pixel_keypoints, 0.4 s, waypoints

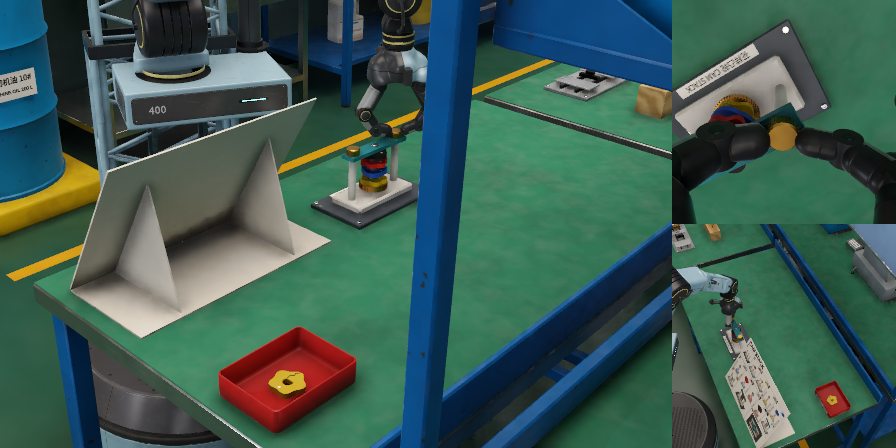R 119 -177 1739, 1 88 48, 97 -13 22, 17, tips 0 -22 157, 30 94 176, 0 18 159, -30 98 175. Base. Camera 1640, 2 -88 -47

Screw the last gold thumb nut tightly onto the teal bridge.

R560277500553364504564367494t500511494i500500500m500483491r500499500 B500500500
